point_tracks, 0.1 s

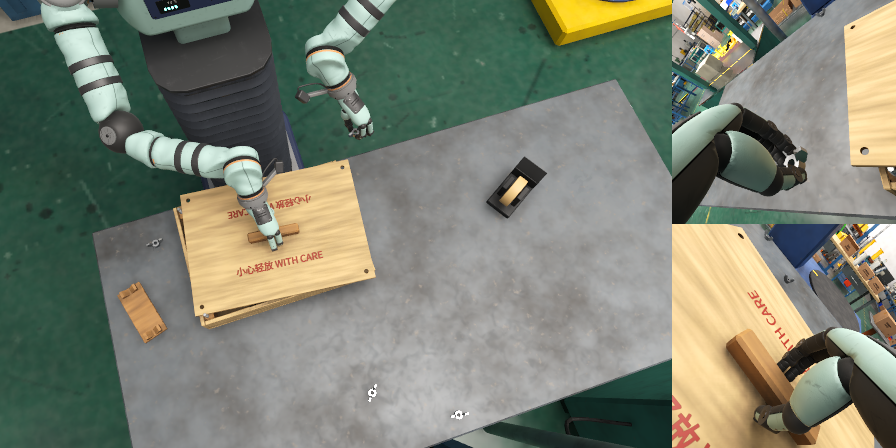R -146 21 1182, 0 32 95, 37 88 -30, 38, tips 13 14 104, 17 65 105, 3 64 105. L 44 -212 1160, -1 31 95, -78 -60 19, 10, tips 13 -28 105, 18 -51 105, 4 -50 105. Base. Camera 2091, 1 -31 -95
0: (265.4, 214.8, 1.069)
1: (268.1, 220.9, 1.191)
2: (276.3, 243.1, 1.174)
3: (0.013, 0.014, 0.104)
4: (0.017, 0.065, 0.105)
5: (0.003, 0.064, 0.105)
10: (356.7, 102.1, 1.046)
11: (349.0, 126.5, 1.163)
12: (359.3, 133.8, 1.157)
13: (0.013, -0.028, 0.105)
14: (0.018, -0.051, 0.105)
15: (0.004, -0.050, 0.105)
base: (0.000, 0.000, 0.000)

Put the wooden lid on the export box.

0: (264.3, 215.6, 1.069)
1: (269.9, 220.5, 1.192)
2: (275.6, 243.5, 1.174)
4: (0.018, 0.065, 0.105)
5: (0.003, 0.064, 0.106)
10: (356.7, 102.0, 1.045)
11: (350.7, 127.6, 1.161)
12: (357.5, 132.6, 1.158)
13: (0.015, -0.046, 0.098)
14: (0.017, -0.038, 0.100)
15: (0.004, -0.045, 0.103)
